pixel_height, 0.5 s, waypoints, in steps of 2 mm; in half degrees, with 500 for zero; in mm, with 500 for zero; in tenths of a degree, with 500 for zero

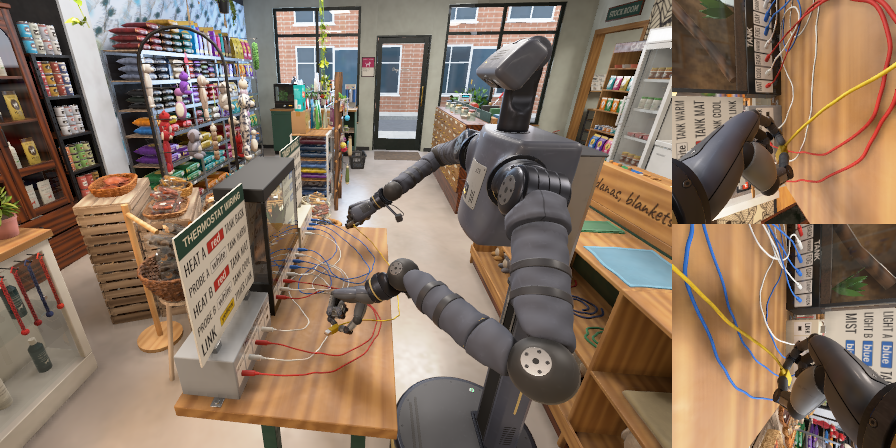R 65 573 1241, -36 78 52, -82 1 -57, 3, tips 18 34 106, 18 60 108, 6 45 63, -10 43 56, -22 42 51. L -3 575 641, -47 77 -43, 67 -1 -74, 3, tips 16 -34 106, 19 -60 108, 7 -45 63, -10 -43 56, -22 -41 51. Base. Camera 1526, 0 41 91, 100 0 0

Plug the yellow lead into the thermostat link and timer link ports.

R329228482500435502497t502519488i503482488m500500500r499500500l501499500 L303313481500566500497t504482489i503519487m500500500r500500500l500500500 B500500500
